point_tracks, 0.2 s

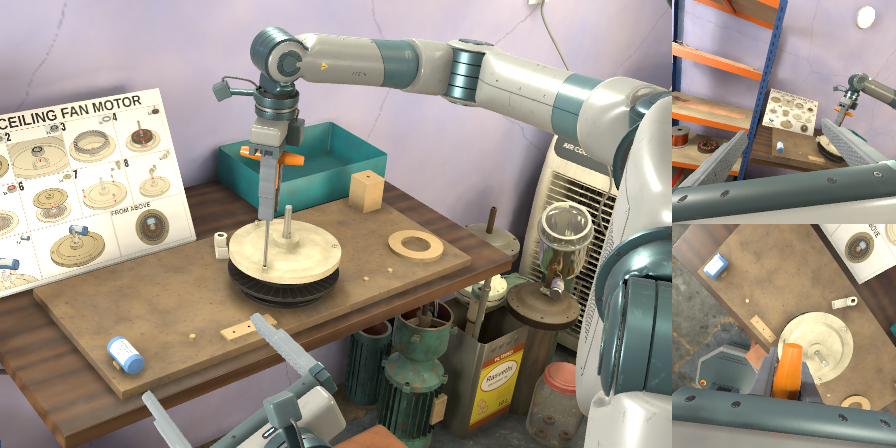R -109 -26 1482, -10 87 48, 18 -46 87, 23. L -134 150 968, -54 -39 75, 78 -56 28, 128. Base. Camera 920, 10 -87 -48
0: (272.4, 139.4, 1.424)
1: (264.5, 212.9, 1.463)
2: (270.9, 201.1, 1.501)
10: (262.9, 427.2, 0.879)
11: (264.5, 323.5, 0.989)
12: (150.0, 407.2, 0.948)
base: (0.000, 0.000, 0.000)

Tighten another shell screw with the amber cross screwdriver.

0: (272.6, 141.1, 1.426)
1: (260.3, 210.6, 1.475)
2: (274.9, 206.1, 1.493)
10: (262.7, 427.3, 0.879)
11: (264.3, 323.6, 0.989)
12: (149.9, 407.3, 0.948)
